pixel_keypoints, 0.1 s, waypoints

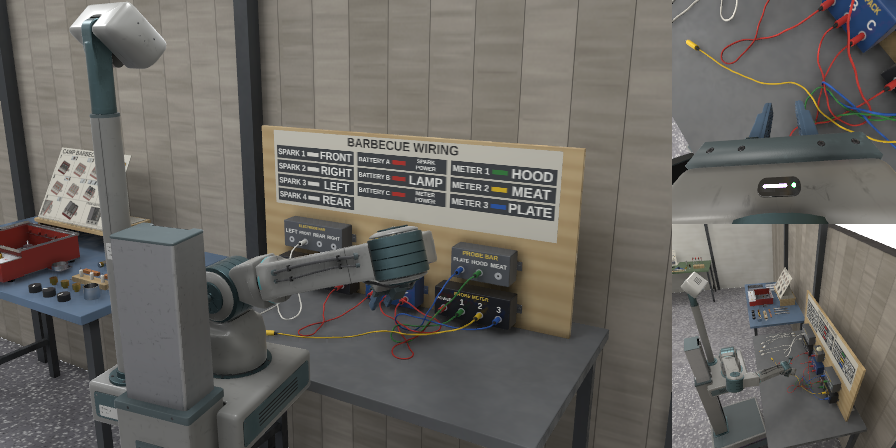R 112 200 1723, -24 65 72, 89 -14 43, 32. Camera 773, -2 -96 -27

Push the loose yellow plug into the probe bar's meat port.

R534569517509618508524610513
